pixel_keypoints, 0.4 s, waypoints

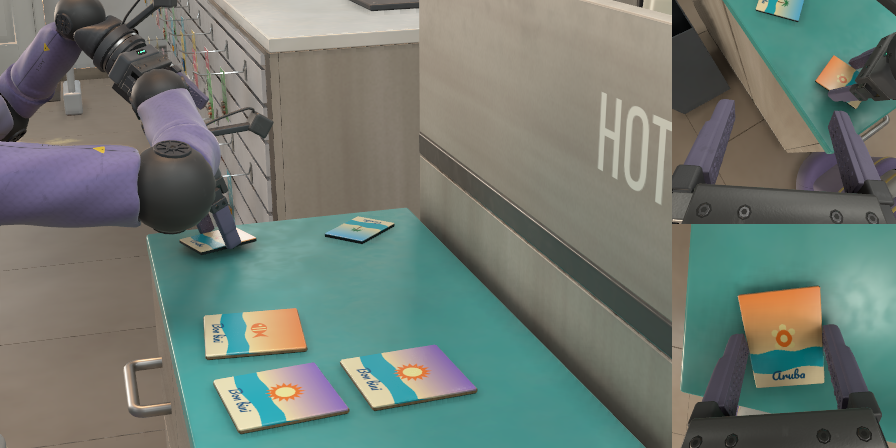R -141 7 1289, 30 82 48, 58 25 -78, 54. L -194 -149 1372, 75 65 -11, -41 33 -85, 68. Camera 442, -3 -95 -32

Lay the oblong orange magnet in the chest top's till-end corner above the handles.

R344386502364501506400528499 L278233500
